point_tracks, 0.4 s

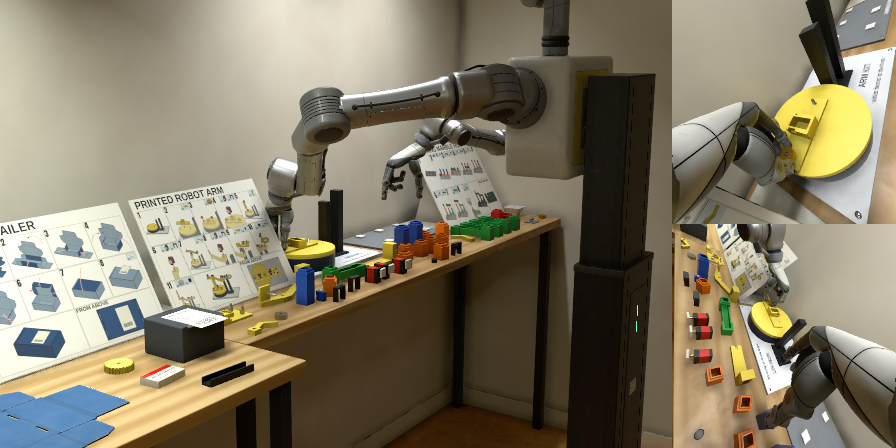R 189 -85 2526, 0 98 20, -99 3 -11, 63, tips 10 0 135, 20 103 137, 5 54 108, -11 44 71. L -144 54 2381, 1 98 20, 27 19 -94, 15, tips 16 -35 134, 23 -69 136, 5 -64 134, -11 -46 60. Base. Camera 604, 0 -98 -20
0: (401.5, 151.3, 2.502)
1: (415.3, 192.9, 2.530)
2: (386.8, 193.5, 2.521)
3: (0.010, 0.000, 0.135)
4: (0.020, 0.103, 0.137)
5: (0.005, 0.054, 0.108)
6: (-0.011, 0.044, 0.071)
10: (280.8, 199.1, 2.358)
11: (283.1, 244.4, 2.365)
12: (280.3, 241.6, 2.398)
13: (0.016, -0.035, 0.134)
14: (0.023, -0.069, 0.136)
15: (0.005, -0.064, 0.134)
16: (-0.011, -0.046, 0.060)
base: (0.000, 0.000, 0.000)

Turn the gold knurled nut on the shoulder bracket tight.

0: (401.6, 151.4, 2.502)
1: (417.2, 192.9, 2.531)
2: (384.9, 193.6, 2.521)
3: (0.008, -0.011, 0.133)
4: (0.016, 0.112, 0.134)
5: (0.007, 0.047, 0.080)
6: (-0.011, 0.044, 0.070)
10: (281.4, 199.0, 2.359)
11: (283.1, 243.7, 2.373)
12: (281.5, 242.1, 2.392)
13: (0.017, -0.071, 0.117)
14: (0.021, -0.044, 0.126)
15: (0.006, -0.051, 0.128)
16: (-0.012, -0.046, 0.060)
